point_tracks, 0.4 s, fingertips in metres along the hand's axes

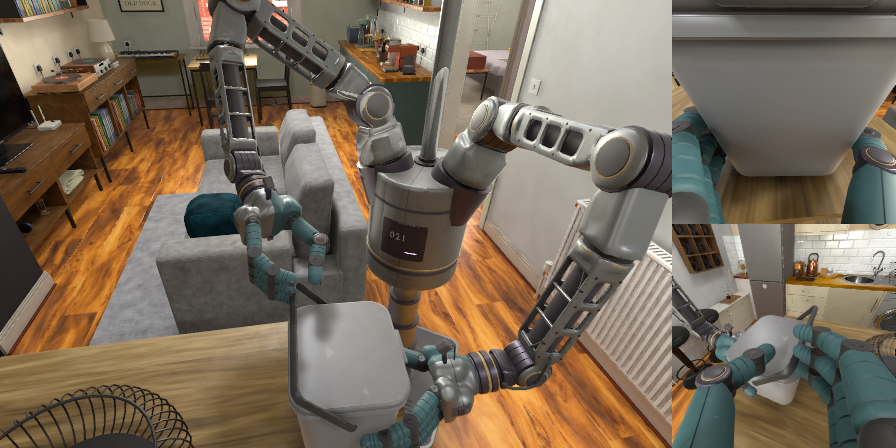R -73 110 769, 46 73 -51, -88 28 -39, 30, tips 0 -30 232, 37 28 235, 0 28 235, -37 28 235. L 64 367 813, -98 20 2, -9 -55 83, 202, tips 0 125 229, 37 -115 233, 0 -112 234, -37 -109 235. Camera 827, 0 -83 -55
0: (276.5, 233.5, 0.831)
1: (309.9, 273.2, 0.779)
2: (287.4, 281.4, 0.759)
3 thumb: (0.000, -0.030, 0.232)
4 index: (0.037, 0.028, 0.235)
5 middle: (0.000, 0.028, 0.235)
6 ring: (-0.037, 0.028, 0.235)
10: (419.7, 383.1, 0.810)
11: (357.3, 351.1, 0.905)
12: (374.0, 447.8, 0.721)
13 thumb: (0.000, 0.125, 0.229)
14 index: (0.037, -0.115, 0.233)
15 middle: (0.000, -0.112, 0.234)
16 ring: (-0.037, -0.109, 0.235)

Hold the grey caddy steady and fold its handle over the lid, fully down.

0: (312.1, 225.2, 0.827)
1: (346.9, 267.8, 0.787)
2: (331.6, 267.6, 0.749)
10: (419.7, 382.9, 0.810)
11: (357.6, 352.4, 0.901)
12: (373.5, 445.2, 0.724)
13 thumb: (0.000, 0.105, 0.237)
14 index: (0.037, -0.099, 0.238)
15 middle: (0.000, -0.095, 0.239)
16 ring: (-0.037, -0.098, 0.237)
